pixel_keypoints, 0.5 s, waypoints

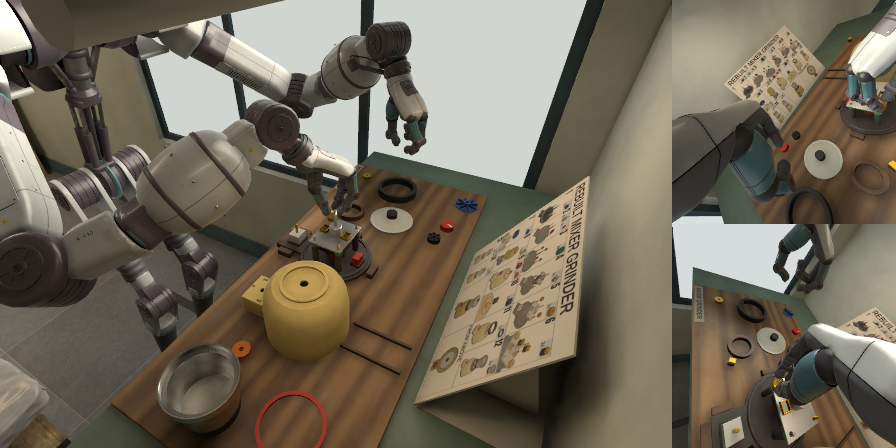R -9 -39 853, 1 79 61, 95 -20 23, 5, tips 21 45 153, 33 70 155, 9 71 155. L 165 -186 929, 2 78 62, -50 -53 68, 13, tips 24 -35 133, 26 -82 136, 9 -55 92. Base. Camera 629, -2 -78 -62

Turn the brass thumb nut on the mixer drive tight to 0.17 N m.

R495405498494480489498469510t500499500i500500500m500501500 L570317501560383504570392498t500500500i500499500m500500500 B500500500
